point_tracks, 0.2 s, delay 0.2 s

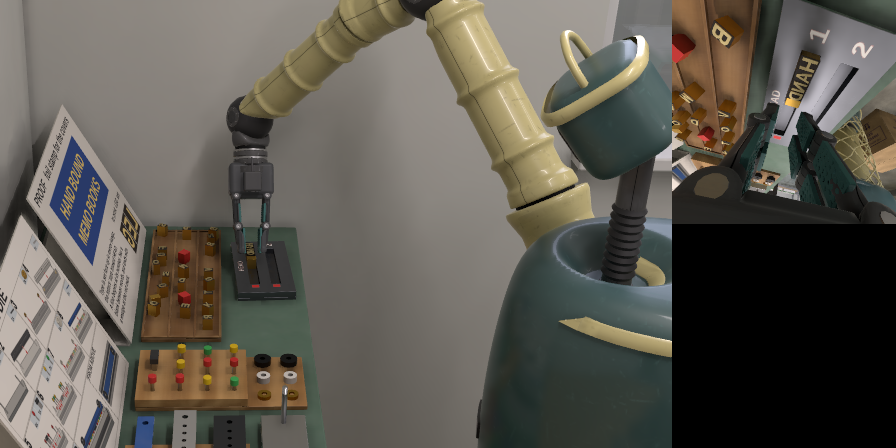R -155 36 2057, 2 100 -3, 99 -1 15, 24. Base. Camera 997, 5 -90 -43
0: (249.8, 177.3, 2.061)
1: (238.7, 242.7, 2.053)
2: (262.7, 242.4, 2.060)
base: (0.000, 0.000, 0.000)

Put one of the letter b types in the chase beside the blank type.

0: (221.6, 164.8, 2.086)
1: (199.1, 226.2, 2.088)
2: (221.0, 230.1, 2.078)
